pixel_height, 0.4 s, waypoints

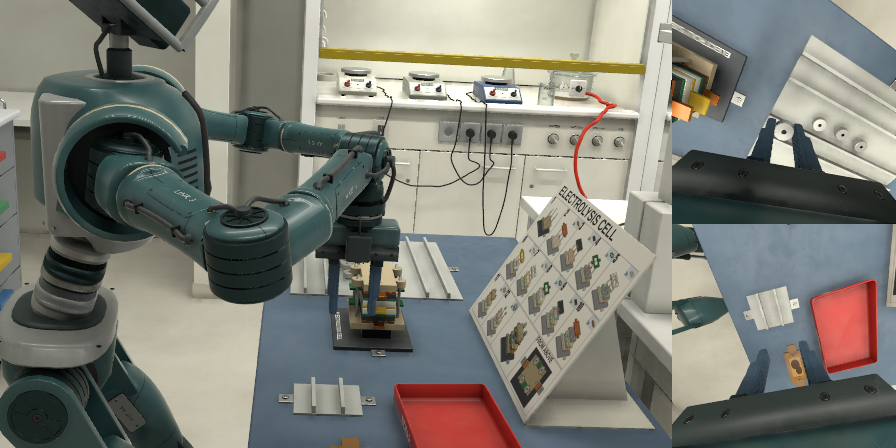R 47 448 1108, 0 100 0, 100 0 3, 42. L 71 534 1589, 0 100 0, -30 -1 96, 24. Base. Camera 619, 2 29 96, 100 -5 0

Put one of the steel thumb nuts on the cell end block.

R351304170 L378233147500401501476 B500500500
